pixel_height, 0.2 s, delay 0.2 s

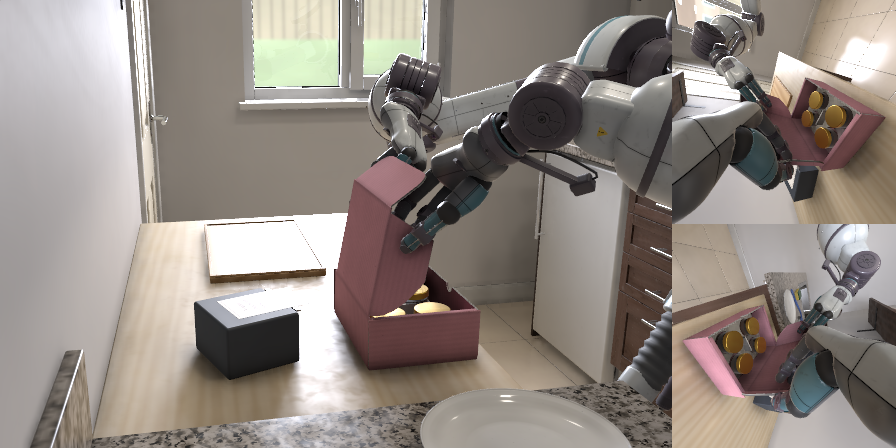R 50 256 1091, -63 75 -23, 34 0 -94, 21, tips 21 30 154, 30 67 155, 6 76 155. L 97 256 887, -65 75 -11, 15 -1 -99, 7, tips 22 -41 152, 29 -62 152, 6 -76 153. Base. Camera 445, 0 26 97, 100 0 0

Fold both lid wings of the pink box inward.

R369202189499515501479t502521495i499492496m500495498 L406233190501487501493t501487496i500504499m500503499 B500500500
